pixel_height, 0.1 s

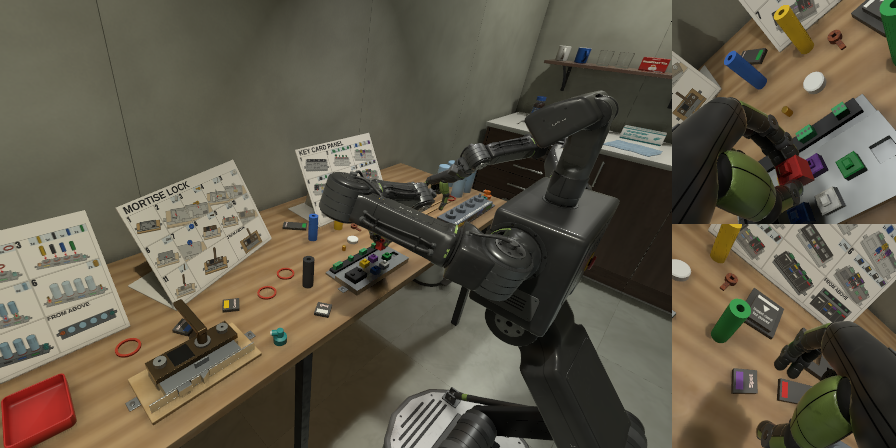R 372 541 1124, 1 100 -1, -71 1 70, 50, tips 15 14 124, 24 80 126, 6 80 125, -10 40 66, -21 39 60. L 183 596 948, 0 100 0, 71 0 -71, 17, tips 14 -31 123, 24 -62 125, 7 -63 124, -10 -43 56, -22 -42 51. Base. Camera 703, 3 50 87, 100 -7 0

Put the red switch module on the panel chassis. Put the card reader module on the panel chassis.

R441202162500500500501t500500500i500501500m500501500r500500500l500500500 L388236108500500500485t501482494i499509497m499509496r500500500l500500500 B500500500
